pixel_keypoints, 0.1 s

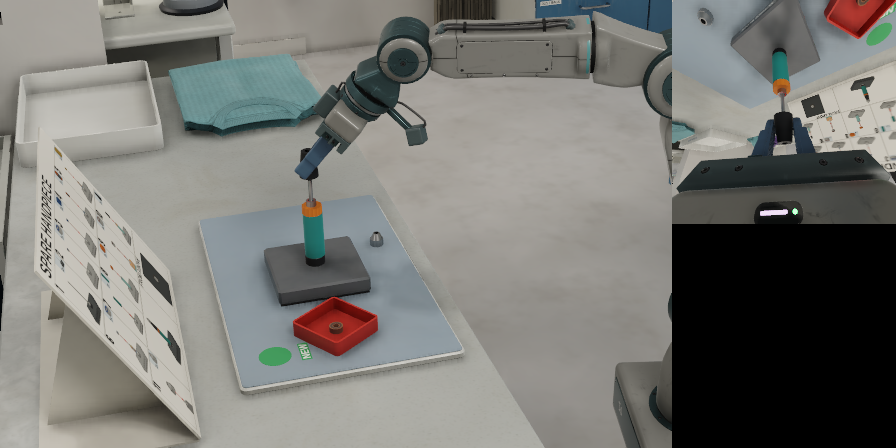R -39 -85 1573, -58 63 52, -26 46 -85, 25. Base. Camera 852, -5 -88 -47

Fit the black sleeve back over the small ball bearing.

R522326501474409495470419508 B500500500
